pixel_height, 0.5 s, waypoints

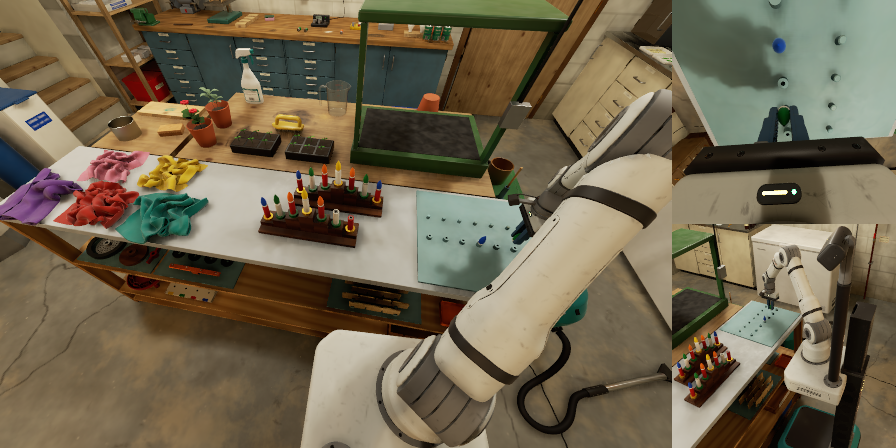R 560 630 443, 0 100 0, 19 0 98, 16. Base. Camera 707, 0 79 62, 100 0 0

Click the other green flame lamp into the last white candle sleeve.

R462220132500500500484 B500500500
